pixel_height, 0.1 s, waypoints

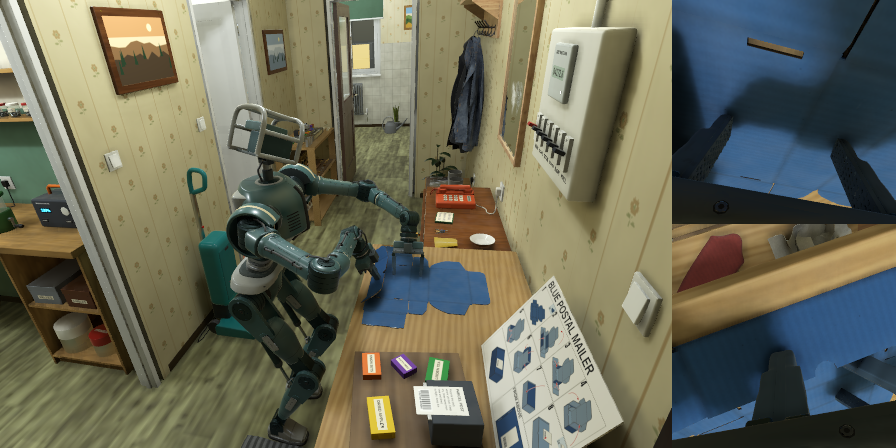R 98 815 1193, 42 90 10, 22 -21 95, 0. L 219 838 1239, -10 87 -48, 98 0 -21, 90. Base. Camera 856, -3 44 90, 100 7 0

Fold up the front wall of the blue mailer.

R369271058499500500501 L406274008502501500501 B500500500
